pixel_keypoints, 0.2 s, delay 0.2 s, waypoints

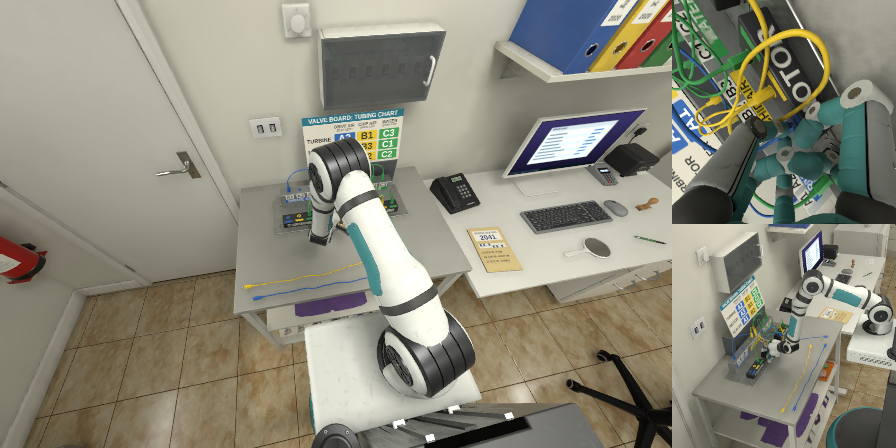R -22 -58 1076, 12 -37 92, -98 8 17, 16, tips 0 -3 143, 26 -8 108, 16 21 108, -10 15 148, 20 7 93. Base. Camera 1732, 0 -59 -81

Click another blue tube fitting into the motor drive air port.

R487495507496480506491480505t500514490i500500500m500500501r509486492l499500501 B500500500
